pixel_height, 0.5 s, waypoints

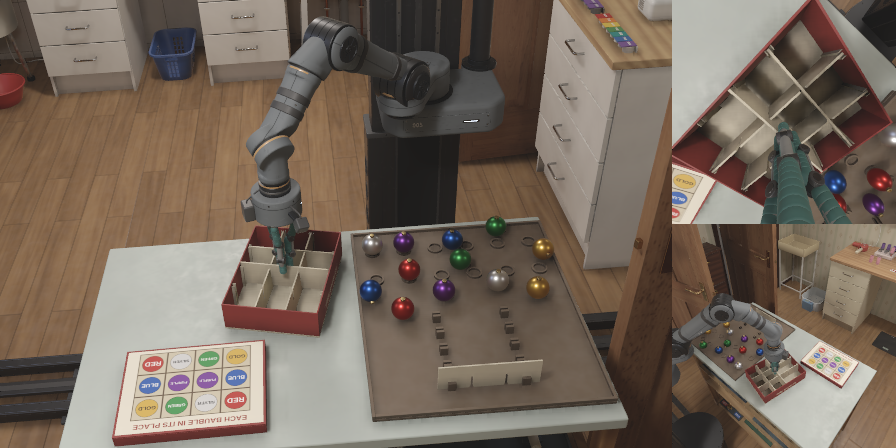R -159 1094 1288, 1 100 0, 19 0 98, 8. Base. Camera 1164, -3 61 79, 100 4 0

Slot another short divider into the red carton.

R284267061500500500499
